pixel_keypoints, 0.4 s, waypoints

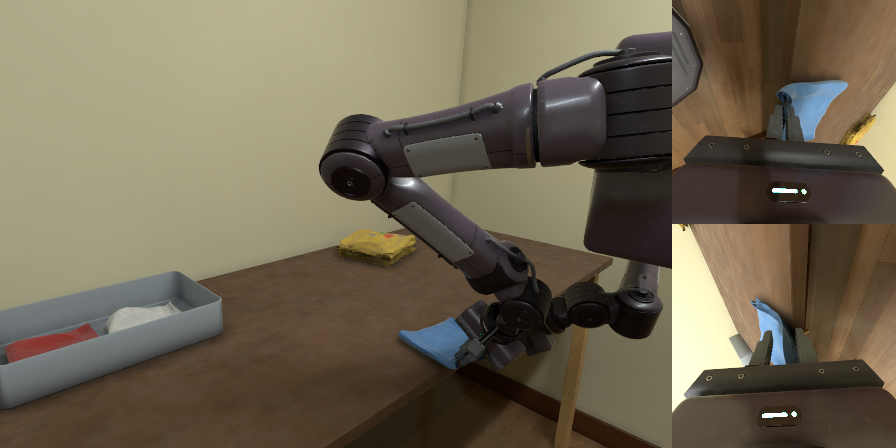R 313 237 922, -71 43 56, 38 90 -20, 32. L 247 256 846, -25 63 74, -55 -72 42, 5. Base. Camera 1271, 2 -97 -25

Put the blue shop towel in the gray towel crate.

R703640493644659491652682494 L657655501623691499629704502 B500500500
